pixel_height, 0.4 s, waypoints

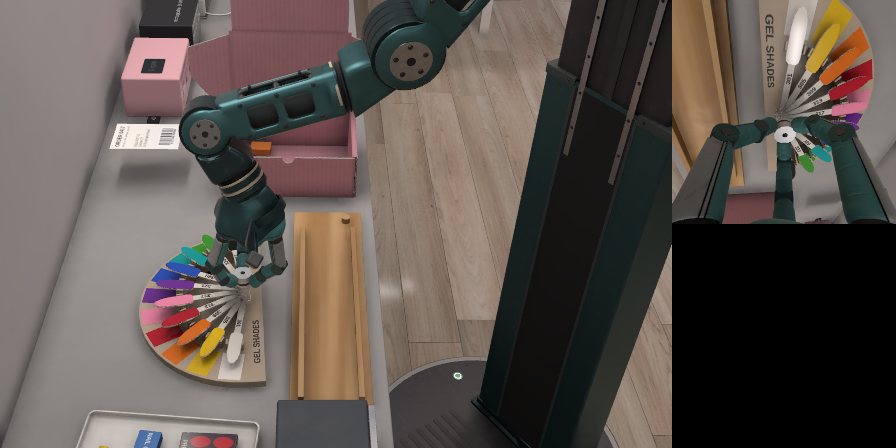R -109 828 887, -12 99 6, -92 -13 38, 21, tips 0 -18 152, 16 10 152, -16 10 152. Base. Camera 897, 2 64 77, 100 -3 0

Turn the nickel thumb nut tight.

R242273069499603500486t500508496i492496496m509495496 B500500500
